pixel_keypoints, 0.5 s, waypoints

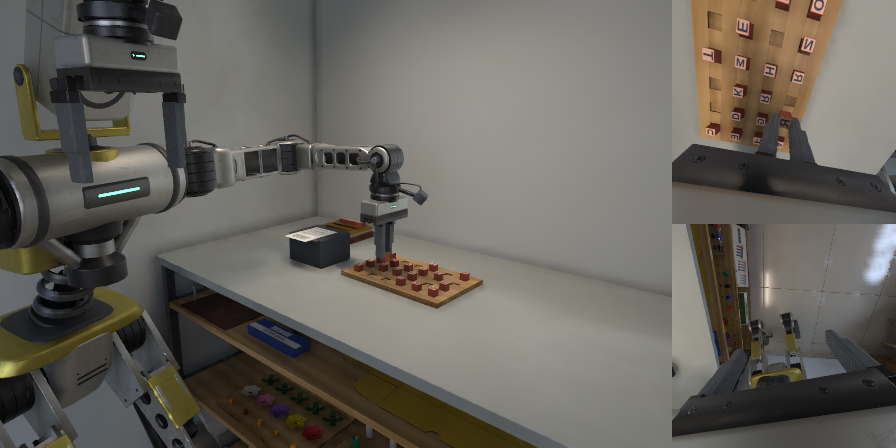R -215 -65 489, 0 97 25, -45 23 -87, 110. L 109 61 1045, 1 97 25, -70 18 -69, 15. Base. Camera 396, 0 -97 -25

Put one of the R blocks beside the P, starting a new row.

R285229500 L536420595533492599537490588 B500500500
